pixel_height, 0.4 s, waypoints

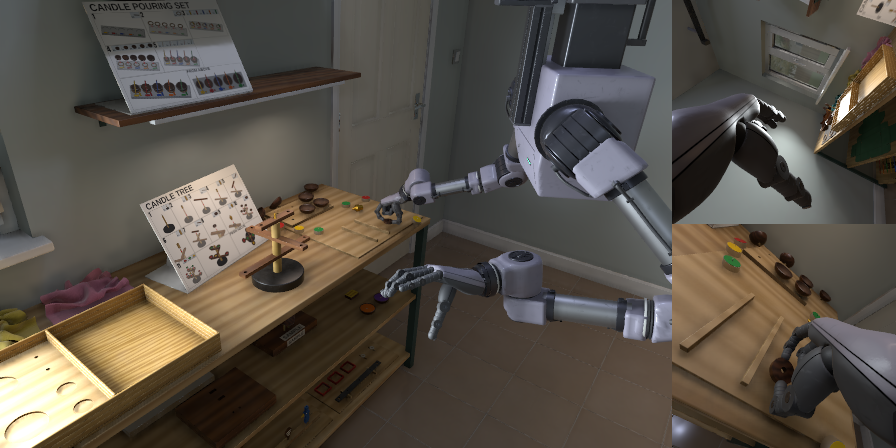R 211 816 1680, -1 100 2, -77 -2 63, 17, tips 15 23 108, 23 68 110, 5 44 66, -12 41 59, -27 39 54. L 145 542 736, -66 61 -43, 74 62 -25, 96, tips 15 12 123, 26 -105 124, 5 -106 125, -16 -106 122, -40 -102 103. Base. Camera 851, 1 44 90, 100 -1 0

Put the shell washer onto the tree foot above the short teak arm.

R368206129499476500485t501503499i500497499m500500500r500500500l500500500 L410311309t500500500i500500500m500500500 B500500500
